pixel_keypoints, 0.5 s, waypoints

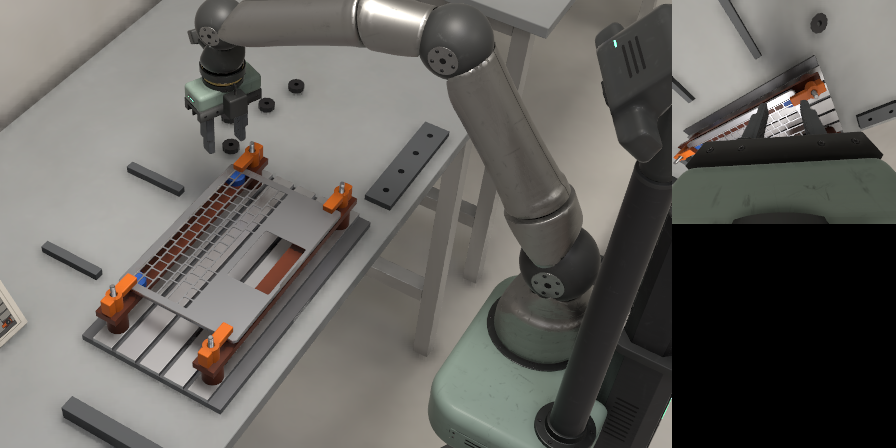R -177 -136 1780, -5 69 72, 81 -39 43, 46. Base. Camera 1349, 5 -68 -73

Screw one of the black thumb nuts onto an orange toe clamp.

R392247567382347561405316566 B500500500
